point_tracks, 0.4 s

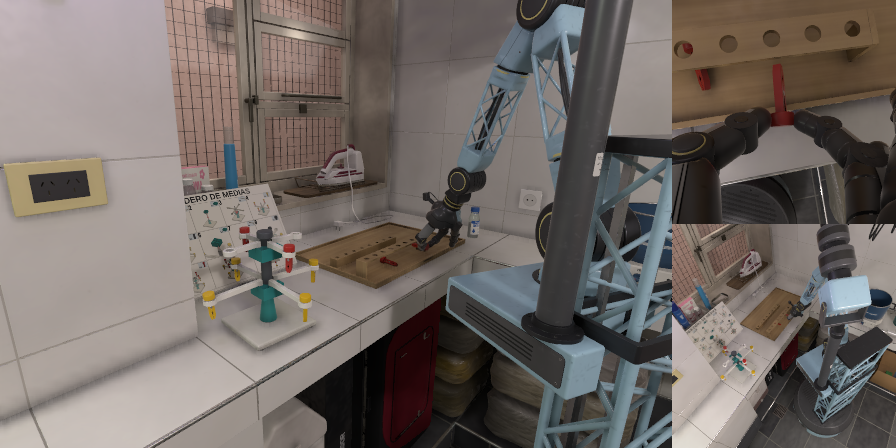R 310 67 1313, -26 71 66, 82 -20 54, 19, tips 0 -24 176, 30 102 173, 0 18 178, -30 100 174. Base. Camera 503, 1 -96 -27
0: (442.1, 217.2, 1.235)
1: (422.5, 244.0, 1.303)
2: (430.5, 241.3, 1.324)
3: (0.000, -0.024, 0.176)
4: (0.030, 0.102, 0.173)
5: (0.000, 0.018, 0.178)
6: (-0.030, 0.100, 0.174)
base: (0.000, 0.000, 0.000)

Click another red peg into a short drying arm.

0: (442.1, 213.6, 1.232)
1: (424.1, 240.1, 1.304)
2: (428.9, 238.6, 1.317)
3: (0.000, -0.015, 0.173)
4: (0.030, 0.097, 0.176)
5: (0.000, 0.006, 0.173)
6: (-0.030, 0.095, 0.177)
